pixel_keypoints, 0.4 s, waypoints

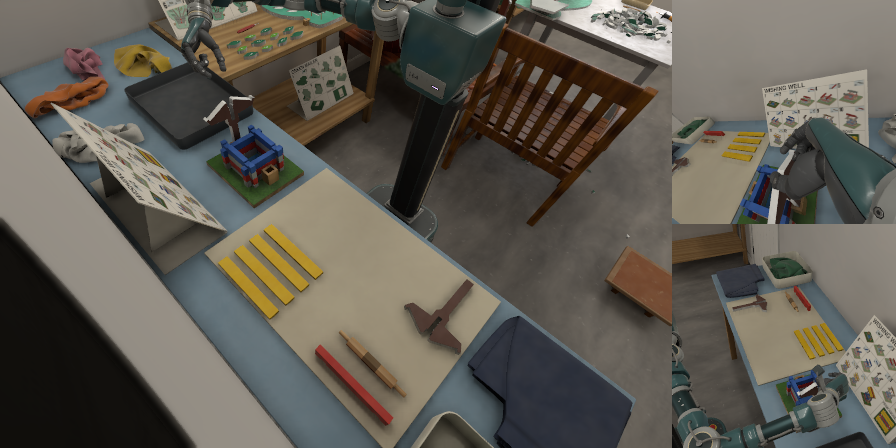R -321 -405 921, 57 80 19, -68 59 -43, 17, tips 15 24 124, 16 69 126, 7 44 74, -10 40 66, -22 39 60. Base. Camera 835, 6 -57 -82

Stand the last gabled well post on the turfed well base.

R349208500385265501371275498t500500500i500499500m500500500r500500499l501500500 B508543500
